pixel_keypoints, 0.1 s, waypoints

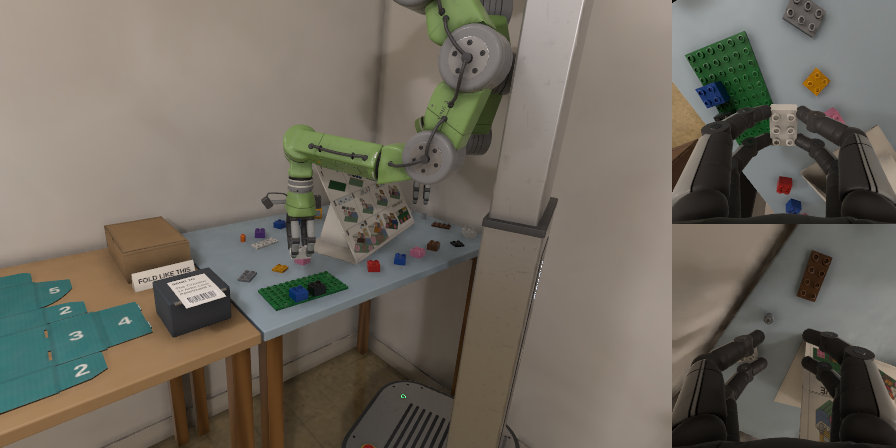R 303 -93 1429, -3 94 33, -17 32 -93, 41, tips 19 -29 146, 18 29 147, -18 29 147, -18 -29 147. L -89 61 977, -4 94 34, -26 -34 90, 25, tips 18 20 146, 18 -21 146, -18 -21 146, -18 20 145. Base. Camera 467, 3 -94 -34

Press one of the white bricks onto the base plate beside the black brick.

R586411501582458497583462504i500500500m500500500r500500500 L474468488472535480475542494t500473486i500539478m500539479r500462479 B500501500
